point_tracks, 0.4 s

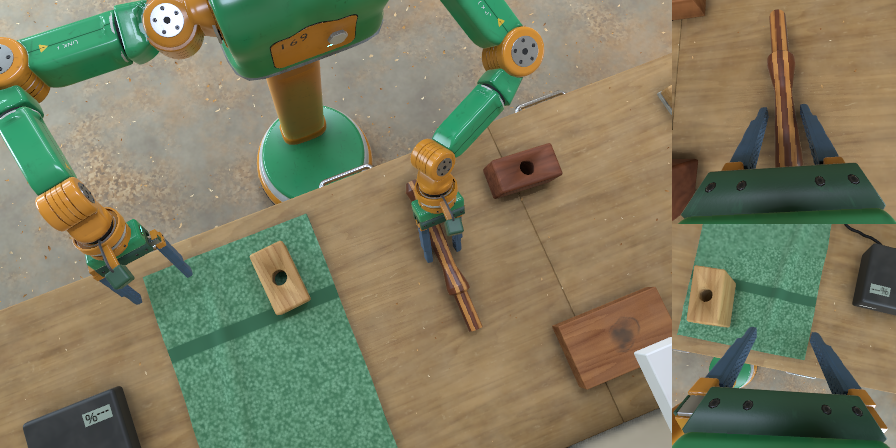R -285 96 806, 22 53 82, -88 48 -8, 80. L 202 49 943, 22 66 72, -93 36 -4, 47. Camera 958, 0 -16 -99
0: (116.7, 245.9, 0.708)
1: (187.2, 267.4, 0.810)
2: (131.6, 297.4, 0.802)
10: (436.9, 205.9, 0.857)
11: (425.4, 255.5, 0.941)
12: (457.9, 242.7, 0.944)

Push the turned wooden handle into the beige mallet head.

0: (116.7, 246.1, 0.708)
1: (187.2, 267.6, 0.810)
2: (131.6, 297.5, 0.802)
10: (436.9, 205.8, 0.857)
11: (436.9, 251.3, 0.942)
12: (446.6, 247.4, 0.943)
